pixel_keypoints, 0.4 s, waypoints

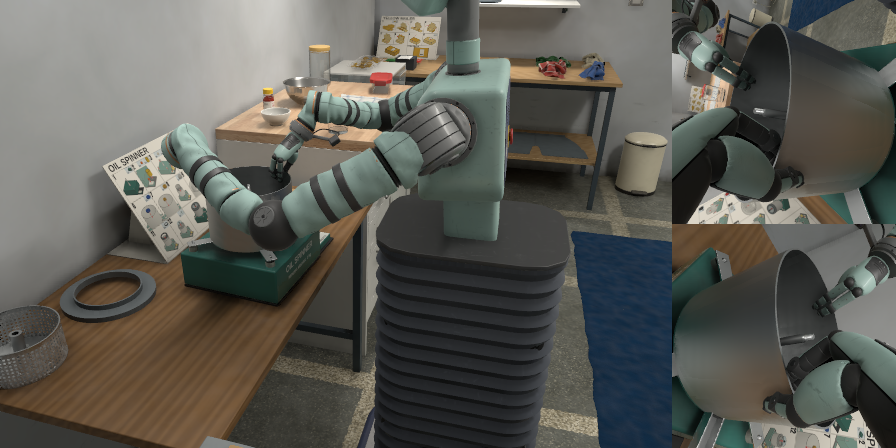R -144 -121 1458, -27 74 62, -65 34 -68, 0, tips 13 34 104, 20 42 105, 5 41 105. L -279 -52 1320, -28 73 63, -66 33 -68, 0, tips 13 -35 104, 20 -43 105, 6 -43 105. Base. Camera 1501, -1 -90 -43

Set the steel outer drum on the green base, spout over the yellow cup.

R453373501t503533480i495484492m498484490 L388406501377470501383466501t506467479i495515492m498517489 B500500500
